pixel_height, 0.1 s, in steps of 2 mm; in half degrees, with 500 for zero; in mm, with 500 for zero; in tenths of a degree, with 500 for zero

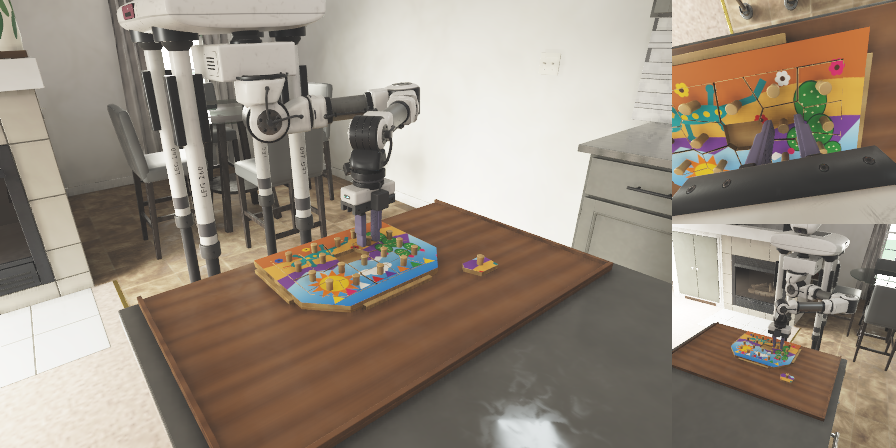R 55 402 830, 0 100 -1, 79 1 62, 29. Base. Camera 1358, -1 40 91, 100 4 0

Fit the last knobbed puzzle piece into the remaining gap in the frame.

R367235480
